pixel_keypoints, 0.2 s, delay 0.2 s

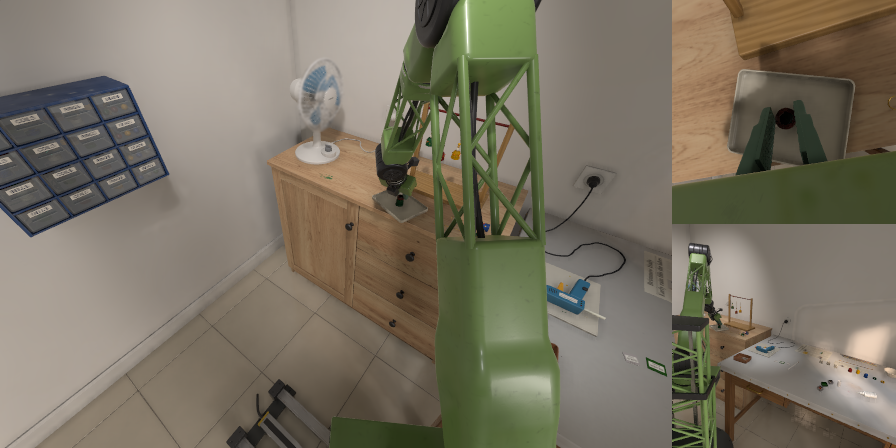R 239 -103 1017, 34 32 88, 79 41 -45, 25. Base. Head 5 42. Camera 1462, 0 -74 -67

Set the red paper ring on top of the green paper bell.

R560434501557452504572461498 B500500500 E501500
